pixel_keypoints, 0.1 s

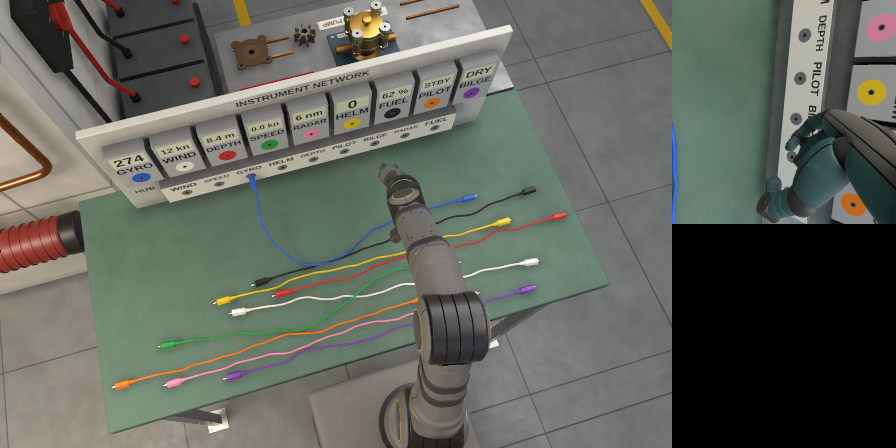R 149 -94 1189, 52 -6 85, -67 -65 37, 21, tips 13 16 91, 14 63 91, 5 37 62. Base. Camera 1181, -1 -37 -93

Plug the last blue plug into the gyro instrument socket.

R568430514601446508591429507t500500500i500499500m500500500 B500500500
